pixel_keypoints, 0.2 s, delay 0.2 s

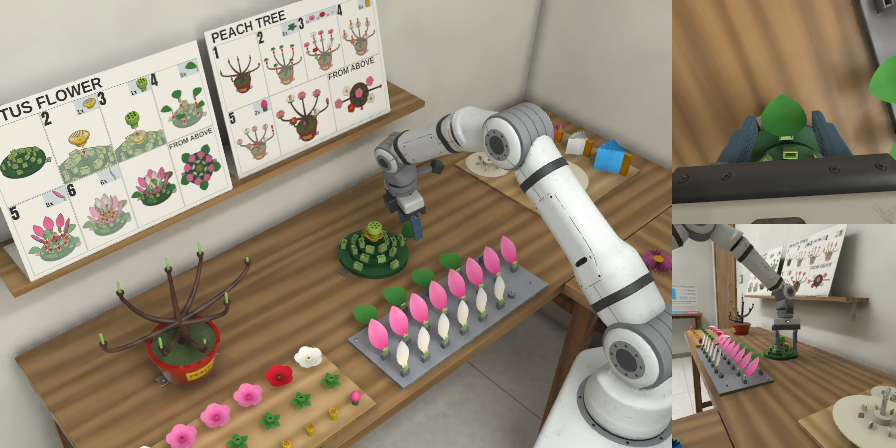R 173 4 1801, 22 69 69, 38 59 -71, 60. Camera 1188, 1 -78 -63

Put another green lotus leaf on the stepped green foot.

R585448475572497472602514484
